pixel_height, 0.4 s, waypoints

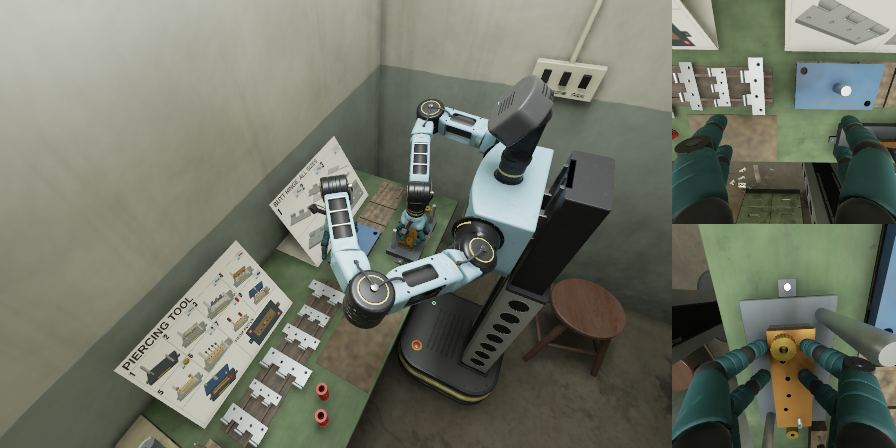R 201 934 735, 0 100 0, -84 0 54, 31, tips 18 -24 131, 19 24 131, -19 23 131, -19 -23 131. L -46 782 607, 0 100 0, 49 0 87, 112, tips 19 66 131, 19 -66 131, -19 -66 131, -19 66 131. Base. Camera 1002, -6 75 66, 100 8 0

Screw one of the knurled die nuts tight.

R410236068500497500496t500506500i500494500m500495500r500505500 L339241221 B500500500
